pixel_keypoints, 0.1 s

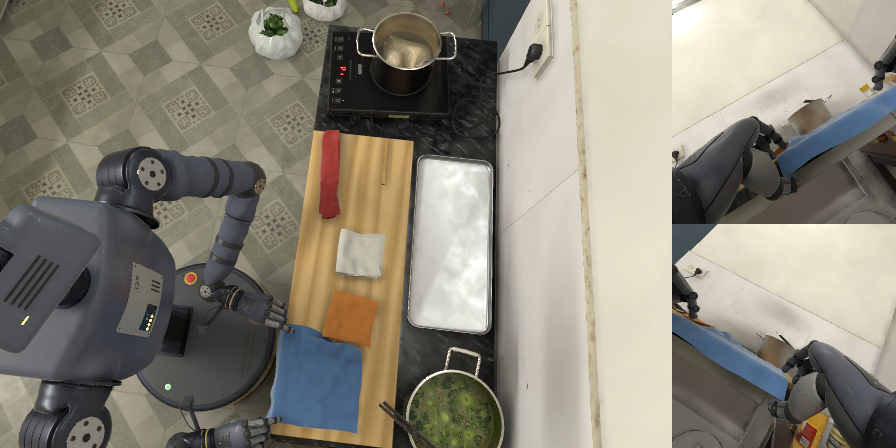R -162 485 1160, 82 -5 58, 54 -31 -79, 29, tips 15 16 125, 15 77 126, 7 43 74, -10 41 66, -21 39 60. L -134 274 1228, 76 51 40, -51 10 85, 29, tips 15 -16 125, 15 -77 125, 7 -44 75, -10 -40 66, -22 -39 60. Base. Camera 2007, 1 -31 -95

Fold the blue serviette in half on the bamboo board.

R388812500429789502439790497t500500500i500500500m500499500r500500500l500500500 L411626501445654498452656503i500500500m500500500r500500500l500500500 B500500500
